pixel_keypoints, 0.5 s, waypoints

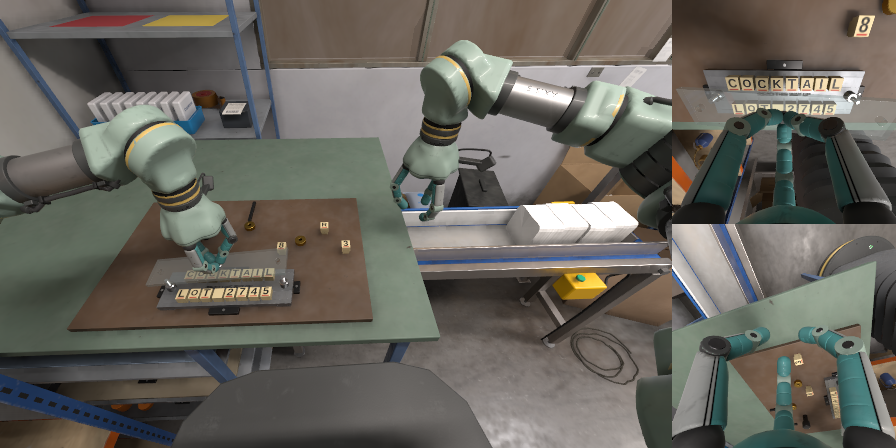R 169 -38 547, 0 70 71, -72 49 -49, 38, tips 0 -27 147, 24 14 147, -23 13 147. L -229 69 503, 0 71 71, 84 -38 38, 3, tips 0 8 145, 9 -5 147, -9 -5 147. Base. Head -3 45. Camera 1425, 0 -71 -71

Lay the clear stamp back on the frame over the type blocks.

R595393500589461503571482497t500500500i499500500m500500500 L357488516392549520369564504t500481488i471517476m529517476 B500500500
